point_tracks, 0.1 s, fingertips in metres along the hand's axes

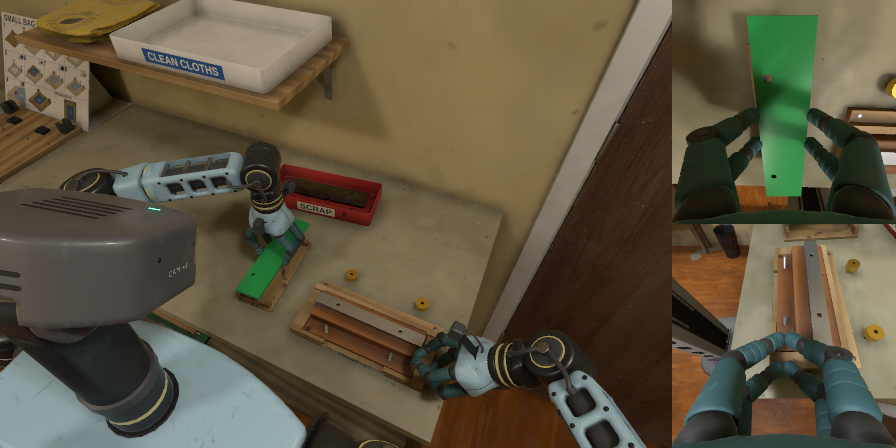R 153 240 697, -63 26 73, 45 -65 61, 0, tips 18 -6 131, 19 8 130, -19 6 130, -19 -7 131. L -126 54 878, 2 69 72, 91 29 -31, 47, tips 18 30 131, 19 -33 131, -19 -32 131, -19 31 131. Base. Camera 1538, -2 -69 -72
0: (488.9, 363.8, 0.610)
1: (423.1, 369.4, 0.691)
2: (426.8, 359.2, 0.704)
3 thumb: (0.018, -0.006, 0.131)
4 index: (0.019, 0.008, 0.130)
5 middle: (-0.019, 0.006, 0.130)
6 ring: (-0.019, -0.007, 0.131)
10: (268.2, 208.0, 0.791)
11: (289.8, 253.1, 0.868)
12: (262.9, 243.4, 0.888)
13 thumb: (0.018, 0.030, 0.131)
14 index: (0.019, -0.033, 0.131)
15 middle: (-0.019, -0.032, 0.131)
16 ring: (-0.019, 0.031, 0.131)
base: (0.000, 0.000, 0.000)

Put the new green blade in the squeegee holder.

0: (489.1, 363.9, 0.610)
1: (423.2, 369.5, 0.691)
2: (427.0, 359.3, 0.704)
3 thumb: (0.018, -0.004, 0.130)
4 index: (0.019, 0.004, 0.129)
5 middle: (-0.019, 0.002, 0.129)
6 ring: (-0.019, -0.004, 0.129)
10: (280.2, 214.9, 0.776)
11: (296.3, 260.9, 0.852)
12: (277.9, 249.5, 0.875)
13 thumb: (0.018, 0.012, 0.126)
14 index: (0.019, -0.003, 0.122)
15 middle: (-0.019, -0.002, 0.122)
16 ring: (-0.019, 0.002, 0.121)
